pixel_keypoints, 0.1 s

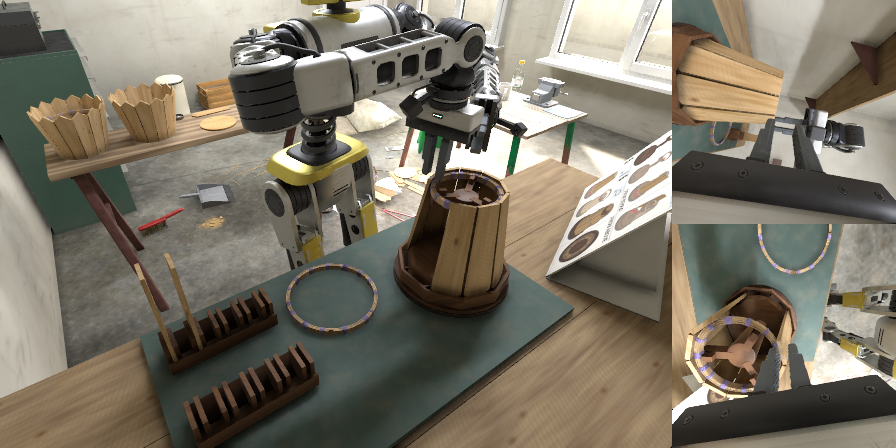R 174 -97 700, -1 79 61, -78 -39 49, 14. L 283 -166 785, -35 56 -75, -1 -81 -59, 26. Base. Camera 568, -1 -81 -59

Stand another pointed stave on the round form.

R609306489609413485586401493 L644342500 B500500500
